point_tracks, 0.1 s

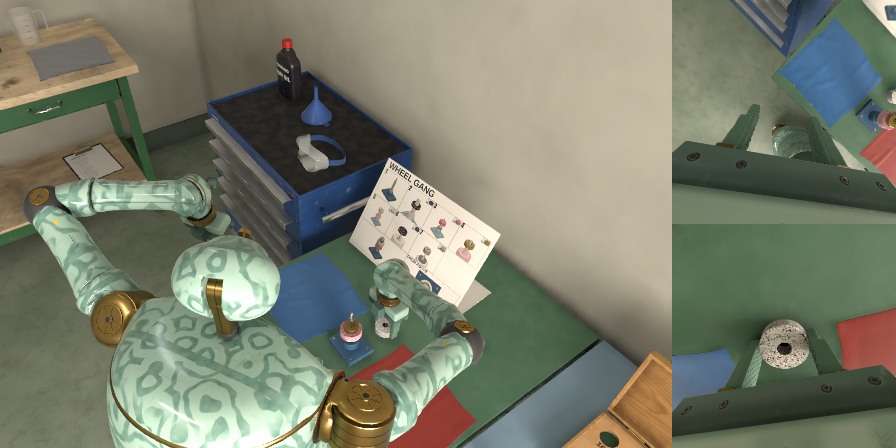R 136 278 1484, -1 73 69, 57 57 -59, 56. L -287 40 1350, 14 49 86, 91 29 -31, 60. Base. Camera 2050, 0 -73 -68
0: (388.1, 296.9, 1.401)
1: (376.3, 315.4, 1.506)
2: (393.6, 334.3, 1.461)
10: (202.6, 214.6, 1.247)
11: (233.2, 243.7, 1.338)
12: (206.2, 234.2, 1.363)
base: (0.000, 0.000, 0.000)

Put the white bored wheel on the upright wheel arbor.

0: (388.4, 295.1, 1.396)
1: (377.7, 315.1, 1.497)
2: (392.6, 331.3, 1.459)
10: (202.5, 214.6, 1.247)
11: (233.2, 243.7, 1.338)
12: (206.2, 234.2, 1.363)
